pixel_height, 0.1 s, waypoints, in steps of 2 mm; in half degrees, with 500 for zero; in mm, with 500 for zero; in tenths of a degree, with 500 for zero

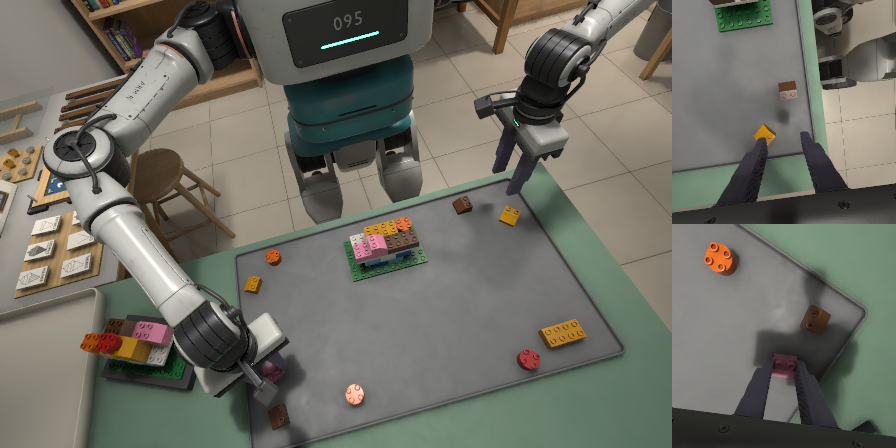R -219 666 110, 0 100 0, -80 0 -60, 30. L 254 589 443, 0 100 0, -22 0 97, 47. Base. Camera 1470, -13 84 52, 99 15 0

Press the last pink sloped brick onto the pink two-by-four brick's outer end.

R272360415500500500470 L506177441500499501500 B500500500
